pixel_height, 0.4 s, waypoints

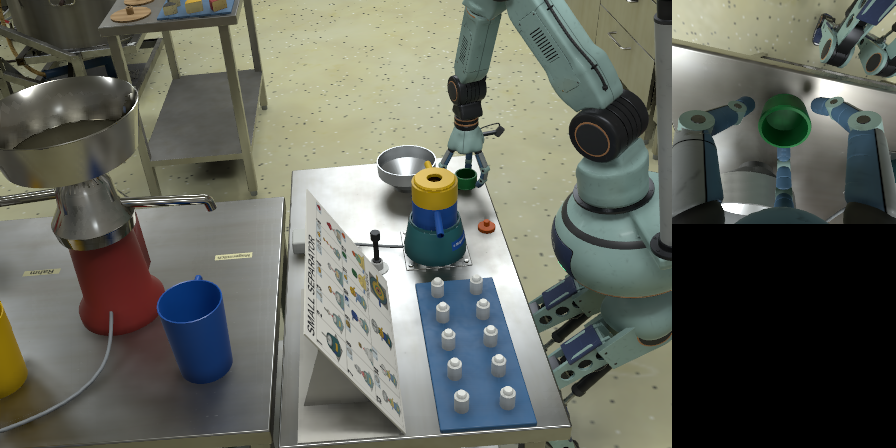R 248 1032 1627, 0 100 0, -29 0 -96, 72, tips 0 -45 147, 37 22 147, -37 21 147. Base. Camera 1063, -5 58 81, 100 9 0

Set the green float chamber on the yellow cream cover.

R465175031500500500479t500513500i492495500m505497500
